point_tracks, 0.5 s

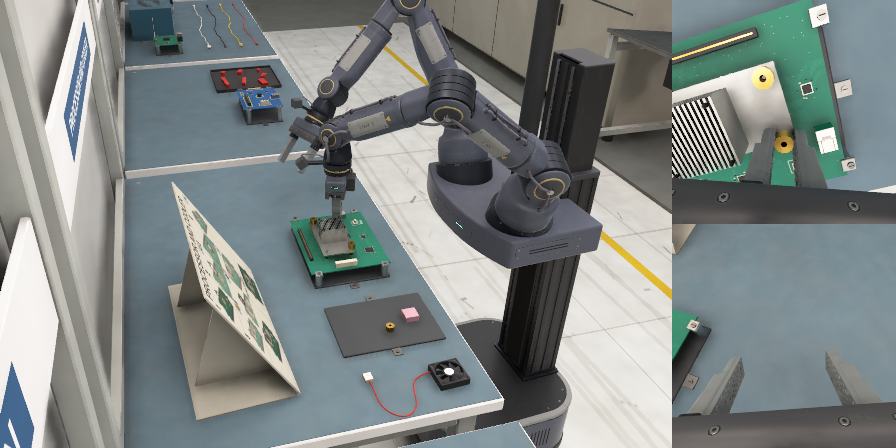R -120 -166 1801, -50 86 5, -63 -41 67, 78. L 2 -23 1657, 0 86 52, 11 -51 85, 17. Base. Camera 908, 0 -86 -52
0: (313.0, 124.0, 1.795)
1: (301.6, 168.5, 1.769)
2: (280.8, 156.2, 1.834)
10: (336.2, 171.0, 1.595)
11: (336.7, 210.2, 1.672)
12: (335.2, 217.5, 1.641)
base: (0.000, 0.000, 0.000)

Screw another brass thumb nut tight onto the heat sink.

0: (312.9, 124.0, 1.795)
1: (301.5, 168.5, 1.769)
2: (280.7, 156.2, 1.834)
10: (335.8, 171.7, 1.595)
11: (339.2, 213.6, 1.661)
12: (331.7, 214.9, 1.655)
